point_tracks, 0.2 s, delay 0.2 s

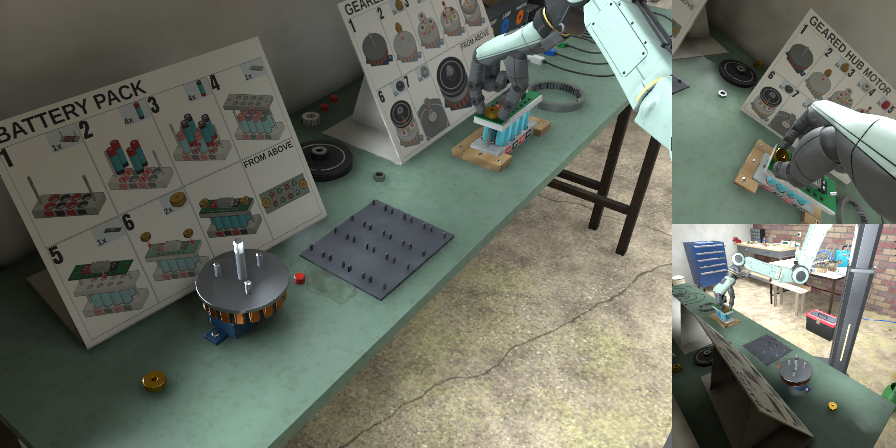R 280 -205 1180, 1 80 59, -77 -37 51, 10, tips 18 38 148, 22 79 150, 8 54 84, -14 51 74. Base. Camera 642, -1 -80 -60
0: (502.4, 41.6, 1.109)
1: (500.5, 109.4, 1.173)
2: (485.5, 104.7, 1.188)
3: (0.018, 0.038, 0.148)
4: (0.022, 0.079, 0.150)
5: (0.008, 0.054, 0.084)
6: (-0.014, 0.051, 0.074)
base: (0.000, 0.000, 0.000)

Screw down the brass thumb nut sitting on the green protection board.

0: (502.6, 41.3, 1.108)
1: (502.3, 109.7, 1.170)
2: (484.2, 104.0, 1.189)
3: (0.012, 0.034, 0.148)
4: (0.028, 0.082, 0.150)
5: (0.008, 0.054, 0.083)
